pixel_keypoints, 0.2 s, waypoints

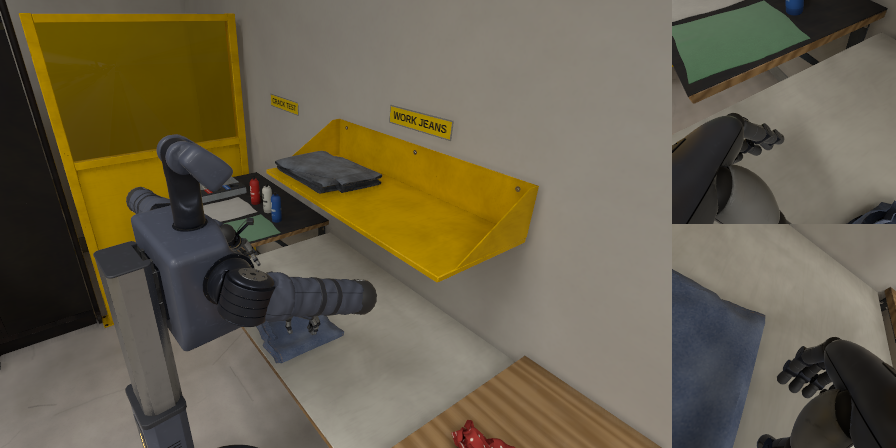R -120 352 1423, -9 90 42, 93 -8 36, 52, tips 15 14 124, 21 81 125, 4 80 125, -12 81 121, -27 83 109. L -335 143 1773, 53 74 41, 31 27 -91, 96, tips 15 12 123, 21 -104 125, 4 -106 125, -12 -107 122, -27 -101 104. Base. Camera 1832, 1 -89 -45

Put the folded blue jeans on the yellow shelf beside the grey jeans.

R465610500t500500500i500500500m500500500r500500500l500500500 L405524501425563501418552499t500500500i500498499m500500500l499497498 B500500500
